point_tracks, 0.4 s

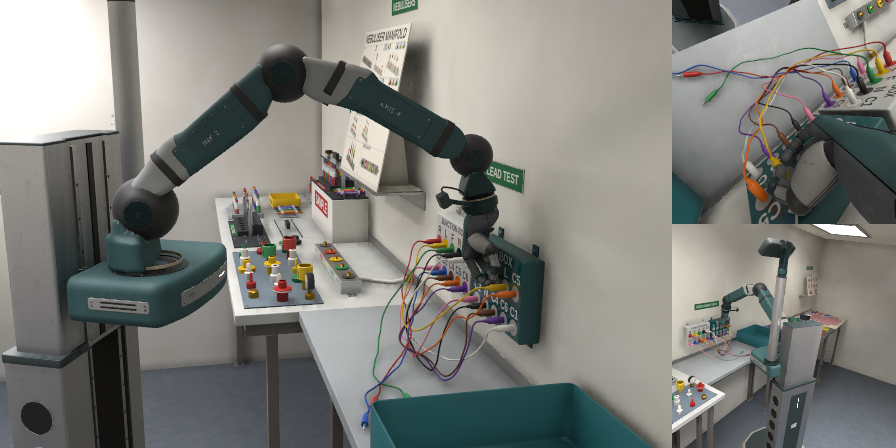R 286 110 1228, 37 84 -39, -13 46 88, 2, tips 20 35 106, 18 58 109, 7 45 63. Base. Camera 575, 0 -98 -22
0: (465.4, 227.8, 1.275)
1: (497.1, 282.4, 1.219)
2: (493.1, 287.0, 1.238)
3: (0.020, 0.035, 0.106)
4: (0.018, 0.058, 0.109)
5: (0.007, 0.045, 0.063)
base: (0.000, 0.000, 0.000)

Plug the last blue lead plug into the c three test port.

0: (446.8, 208.9, 1.258)
1: (472.5, 263.7, 1.193)
2: (470.8, 270.1, 1.222)
3: (0.019, 0.029, 0.107)
4: (0.017, 0.067, 0.108)
5: (0.007, 0.044, 0.070)
